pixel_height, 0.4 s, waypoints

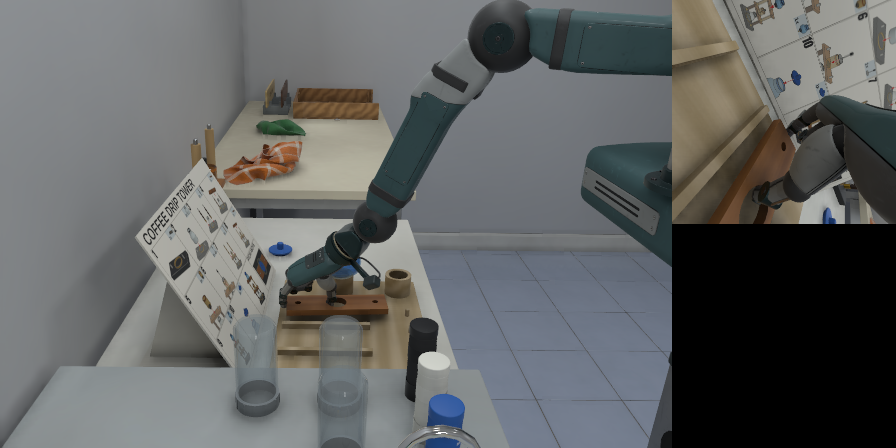R -46 561 991, -4 91 41, -100 0 -8, 49, tips 15 3 125, 15 90 126, 6 43 66. Base. Camera 600, 1 37 93, 100 -2 0

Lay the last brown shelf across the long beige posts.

R310283103500493500485t501520500i501480500m500501498 B500500500
